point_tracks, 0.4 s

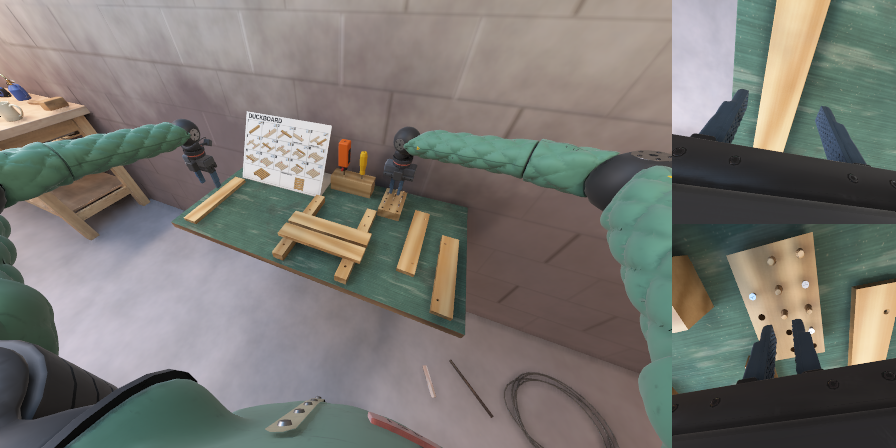R 237 -133 898, 0 70 71, 92 28 -27, 19. L -523 -174 929, 0 69 72, 92 28 -27, 74. Base. Head 11 45. Camera 641, 0 -70 -72
0: (400.4, 163.3, 0.813)
1: (389.3, 188.8, 0.904)
2: (398.9, 191.1, 0.893)
10: (195.9, 154.8, 0.843)
11: (217.8, 183.8, 0.917)
12: (200.4, 178.6, 0.942)
base: (0.000, 0.000, 0.000)
head: (0.184, 0.790)

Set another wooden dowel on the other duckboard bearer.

0: (400.6, 164.7, 0.820)
1: (389.6, 189.8, 0.911)
2: (399.1, 192.1, 0.900)
10: (196.0, 154.9, 0.843)
11: (217.8, 183.8, 0.917)
12: (200.4, 178.7, 0.942)
head: (0.183, 0.790)
